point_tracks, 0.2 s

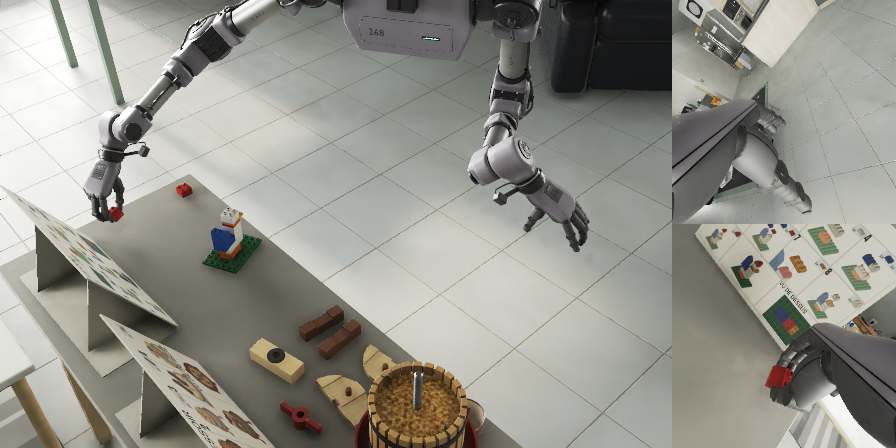R -569 -30 1871, 4 75 66, -43 61 -67, 26, tips 14 26 124, 22 67 126, 5 67 125, -11 40 61, -27 38 55. L 483 26 1630, 18 64 74, -83 -31 47, 96, tips 15 12 123, 26 -105 124, 5 -106 125, -16 -106 122, -40 -102 103. Base. Camera 1212, -5 -76 -65
0: (101.1, 174.2, 1.792)
1: (118.5, 206.2, 1.887)
2: (107.2, 216.9, 1.856)
3: (0.014, 0.026, 0.124)
4: (0.022, 0.067, 0.126)
5: (0.005, 0.067, 0.125)
6: (-0.011, 0.040, 0.061)
7: (-0.027, 0.038, 0.055)
10: (553.7, 198.5, 1.540)
11: (526.6, 226.4, 1.657)
12: (576.9, 242.8, 1.602)
13: (0.015, 0.012, 0.123)
14: (0.026, -0.105, 0.124)
15: (0.005, -0.106, 0.125)
16: (-0.016, -0.106, 0.122)
17: (-0.040, -0.102, 0.103)
base: (0.000, 0.000, 0.000)

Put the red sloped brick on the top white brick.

0: (109.3, 168.8, 1.771)
1: (125.5, 203.6, 1.859)
2: (116.6, 210.4, 1.840)
3: (0.017, 0.045, 0.119)
4: (0.021, 0.055, 0.123)
5: (0.005, 0.059, 0.122)
6: (-0.011, 0.041, 0.059)
7: (-0.027, 0.038, 0.054)
10: (554.0, 198.4, 1.540)
11: (526.9, 226.4, 1.656)
12: (577.3, 242.8, 1.602)
